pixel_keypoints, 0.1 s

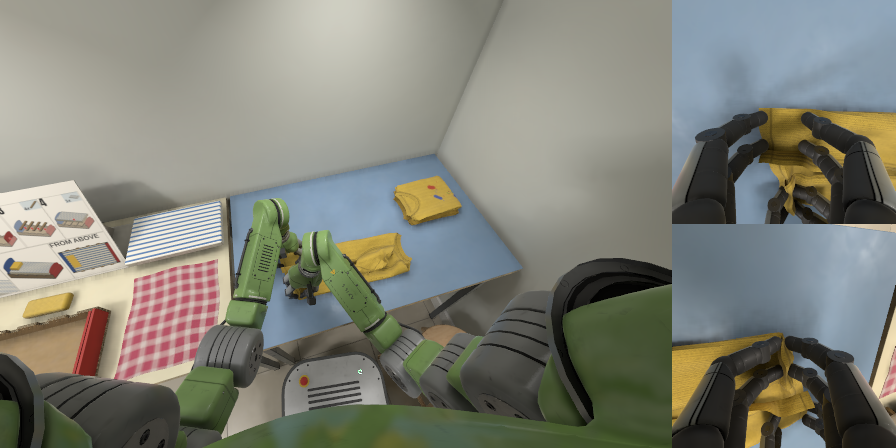R -118 205 753, -31 59 74, -92 1 -40, 1, tips 18 -9 144, 18 8 145, -18 10 145, -18 -7 144. L -158 116 813, 1 55 83, 97 -21 13, 36, tips 19 26 147, 18 -26 147, -18 -26 146, -18 26 147. Base. Head -8 56. Camera 1538, 0 -56 -83

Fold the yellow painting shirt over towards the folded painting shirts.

R470571501464596498459597503t500521488i500468479m500467479r500531480 L445525504458549502447553505t500490497i500514496m500513496r500486496 E499500
